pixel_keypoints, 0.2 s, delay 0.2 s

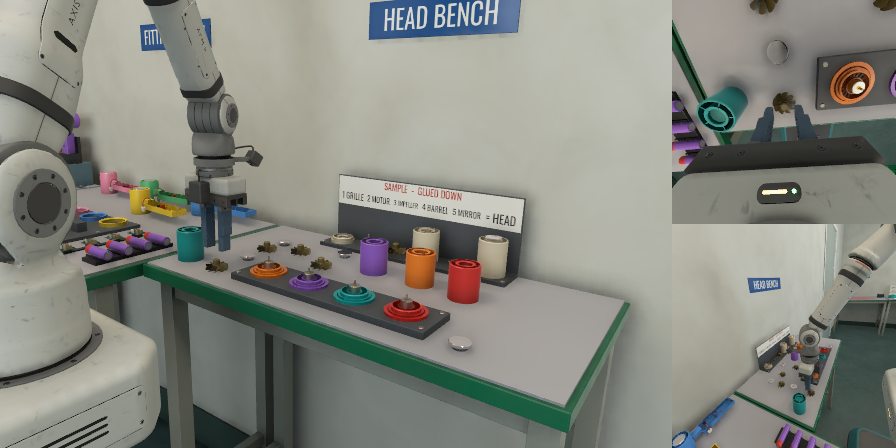R -213 34 940, -2 97 24, 79 16 -59, 30. Camera 315, 2 -97 -24

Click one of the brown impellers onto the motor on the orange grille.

R378439501
